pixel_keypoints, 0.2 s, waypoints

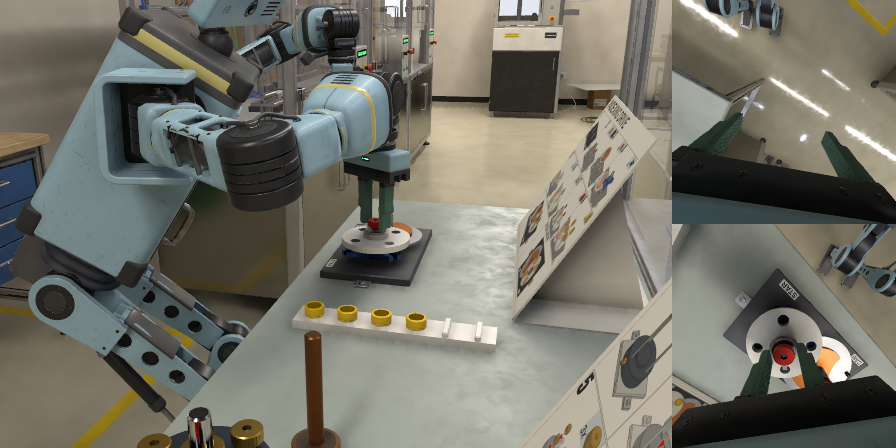R 67 -9 1091, 1 95 31, -65 -24 72, 35. L 13 -271 1578, 1 95 33, -6 -33 94, 110. Base. Camera 422, -1 -95 -32

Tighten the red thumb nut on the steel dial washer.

R539386500549496500527485500 L504259500
